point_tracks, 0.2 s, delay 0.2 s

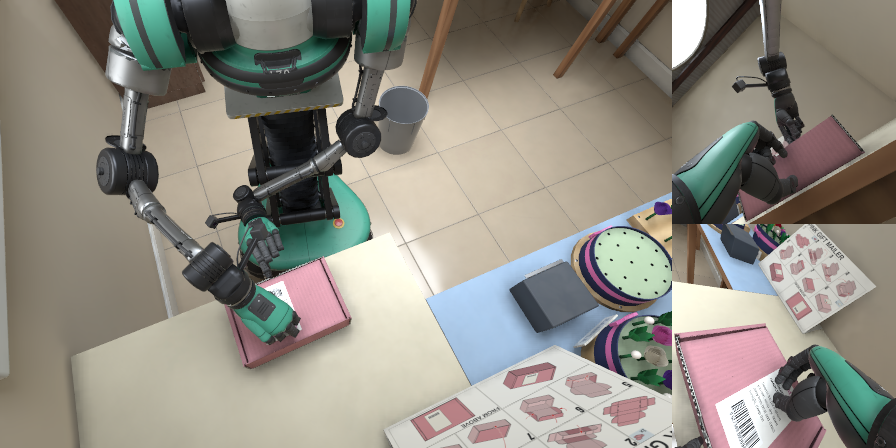R -110 195 749, 1 44 90, 84 49 -25, 10, tips 15 35 124, 23 60 125, 6 59 125, -10 40 66, -21 39 60. L -155 111 837, 37 93 -6, -15 12 98, 17, tips 15 -24 124, 15 -69 125, 7 -44 74, -10 -40 66, -21 -39 59. Base. Camera 1605, 1 -43 -90
0: (271.6, 304.4, 0.641)
1: (275.3, 314.7, 0.753)
2: (287.1, 322.9, 0.745)
3: (0.015, 0.035, 0.124)
4: (0.023, 0.060, 0.125)
5: (0.006, 0.059, 0.125)
6: (-0.010, 0.040, 0.066)
7: (-0.021, 0.039, 0.060)
10: (248.2, 222.9, 0.843)
11: (267.1, 271.8, 0.855)
12: (266.6, 272.0, 0.818)
13: (0.015, -0.024, 0.124)
14: (0.015, -0.069, 0.125)
15: (0.007, -0.044, 0.074)
16: (-0.010, -0.040, 0.066)
17: (-0.021, -0.039, 0.059)
base: (0.000, 0.000, 0.000)

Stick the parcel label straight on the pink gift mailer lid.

0: (265.1, 284.8, 0.668)
1: (268.9, 296.7, 0.780)
2: (280.4, 304.5, 0.772)
3: (0.015, 0.034, 0.125)
4: (0.024, 0.059, 0.125)
5: (0.006, 0.059, 0.126)
10: (248.1, 223.1, 0.843)
11: (267.0, 271.9, 0.855)
12: (266.5, 272.1, 0.818)
